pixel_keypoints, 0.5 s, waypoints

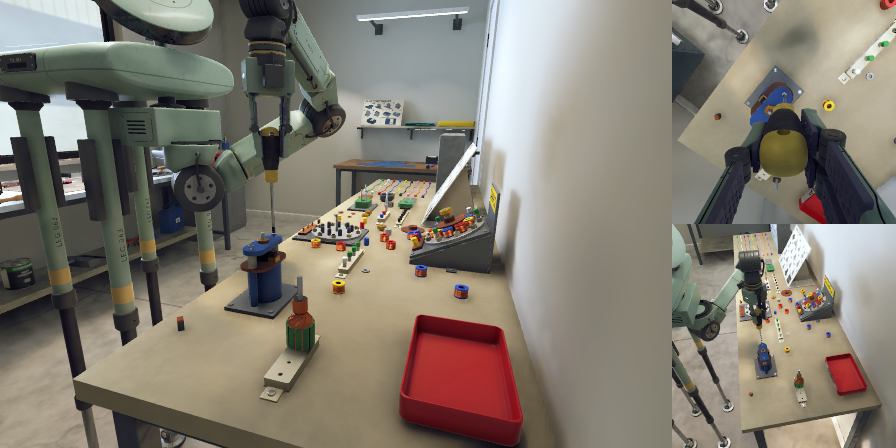R -120 -141 675, -1 96 26, 92 -9 38, 31. Base. Camera 331, 1 -96 -26

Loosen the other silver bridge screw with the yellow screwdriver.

R433282501428387489442385514 B500500500
